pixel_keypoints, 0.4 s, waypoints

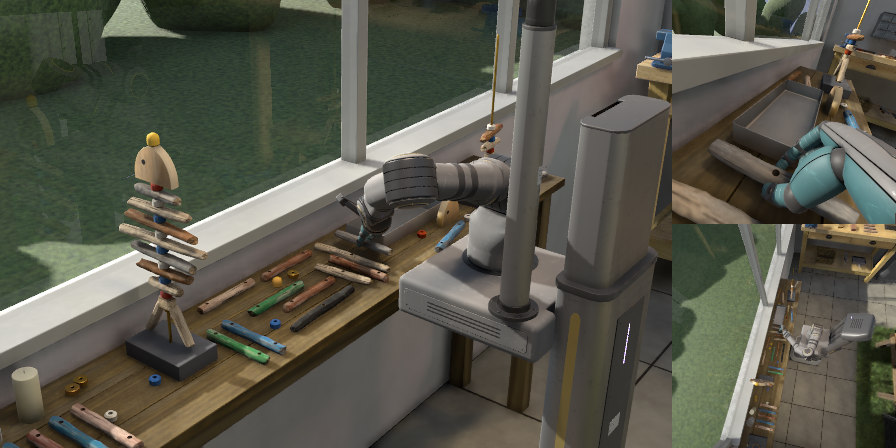R 65 39 2107, -41 63 66, 64 -32 70, 9, tips 13 24 104, 13 54 105, 5 37 57. Base. Camera 957, 0 -91 -42

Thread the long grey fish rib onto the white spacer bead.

R545412477518468478523464476t501511497i502488496m500500497 B500500500
